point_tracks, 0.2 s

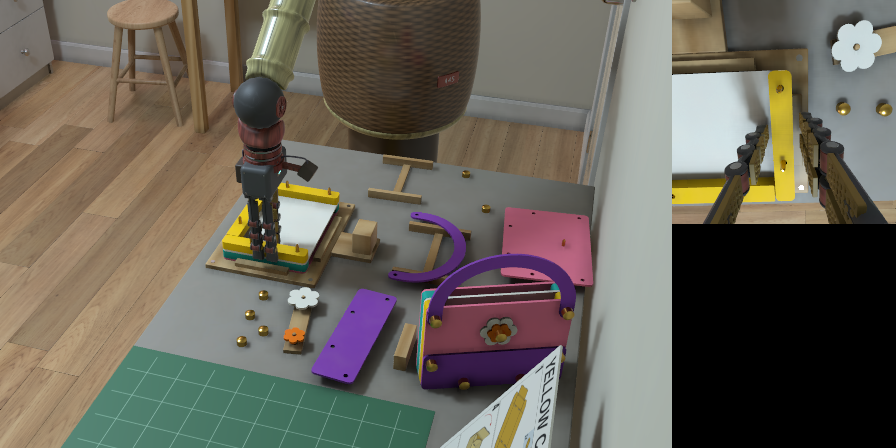R -119 33 1550, 2 82 57, -28 55 -78, 36. Base. Camera 973, 0 -82 -57
0: (264.6, 184.6, 1.481)
1: (274.0, 232.5, 1.571)
2: (263.3, 250.3, 1.528)
base: (0.000, 0.000, 0.000)

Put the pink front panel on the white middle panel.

0: (264.5, 183.9, 1.481)
1: (274.0, 231.9, 1.572)
2: (263.3, 249.5, 1.529)
